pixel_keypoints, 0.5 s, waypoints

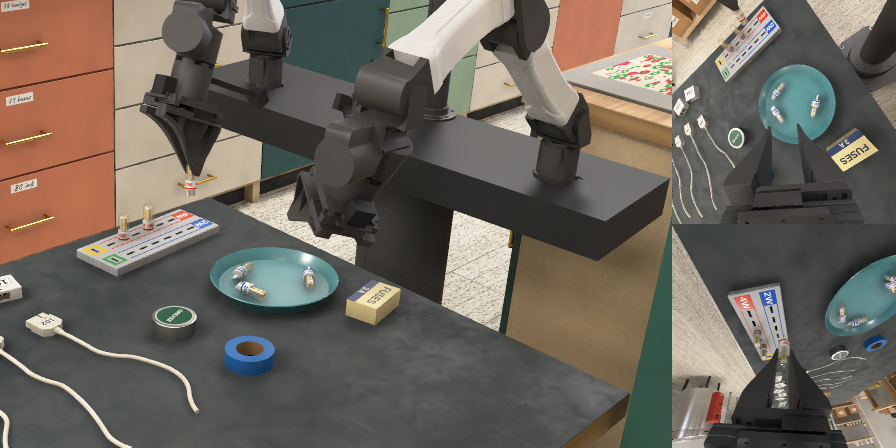R -205 -82 1553, -26 97 1, 65 18 -74, 15. L -40 -12 1396, -50 63 59, 83 18 52, 34. Camera 697, 8 -91 -41

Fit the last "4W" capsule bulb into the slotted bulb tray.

R359323517334435527347443533 L515392500
